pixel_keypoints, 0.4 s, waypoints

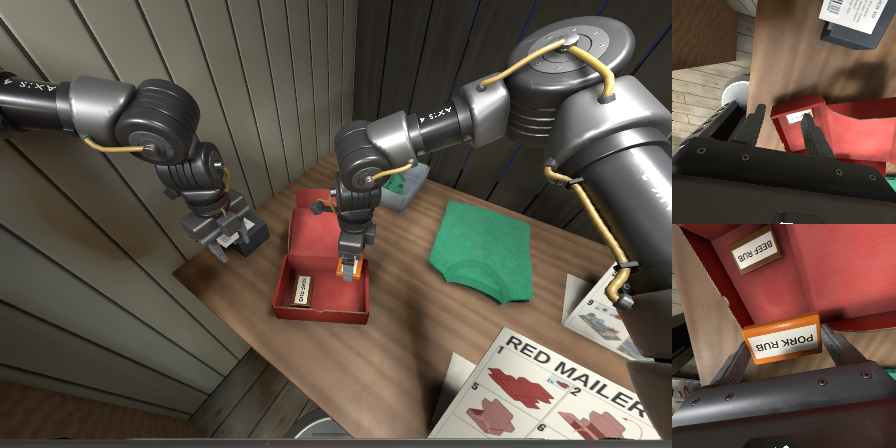R 38 80 595, 1 68 74, 20 -72 66, 94. L -223 49 543, 0 67 74, 57 -61 55, 50. Base. Head 0 48. Camera 665, 0 -67 -74

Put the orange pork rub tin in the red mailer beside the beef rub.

R485535599485605594488551578 L377473499 B500500500
